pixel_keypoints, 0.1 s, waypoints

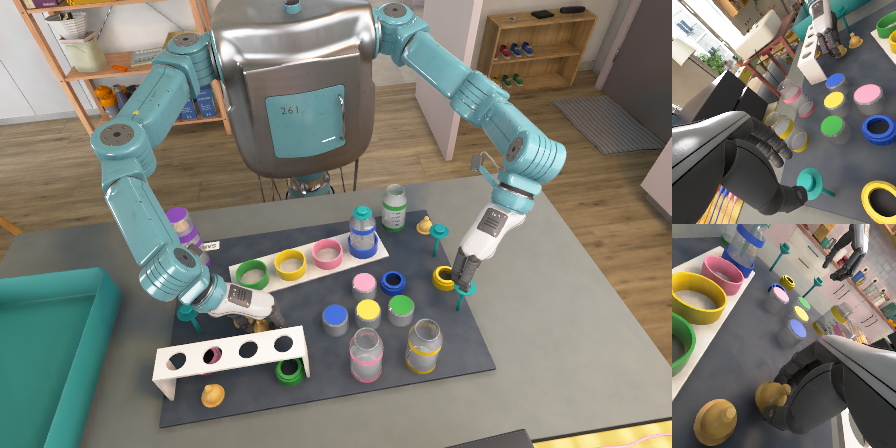R -143 197 778, 4 69 72, 100 -2 -4, 23, tips 14 27 124, 21 67 125, 4 63 125. L 237 84 728, 5 69 72, 64 -57 51, 37, tips 15 -21 124, 21 -73 125, 4 -73 125. Base. Camera 734, -5 -69 -72

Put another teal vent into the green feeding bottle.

R425562495429620495445620496t501509498i500493499m500499499 L645501499637556497624583501t500500500i500500500m500500500 B500500500
